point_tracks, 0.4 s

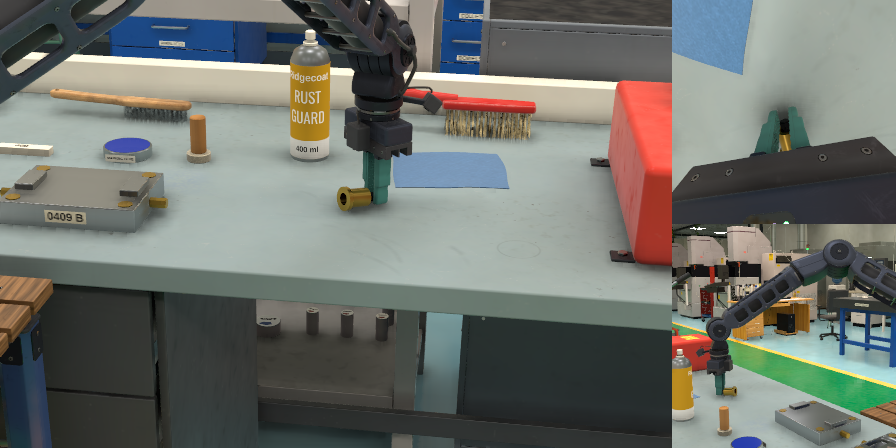R 60 -46 1671, -1 92 40, 53 34 -77, 14. Camera 638, 1 -92 -40
0: (377.2, 115.0, 1.623)
1: (368.5, 188.2, 1.684)
2: (381.4, 195.6, 1.657)

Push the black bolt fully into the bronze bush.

0: (374.4, 114.8, 1.620)
1: (368.3, 189.7, 1.675)
2: (375.8, 194.0, 1.660)
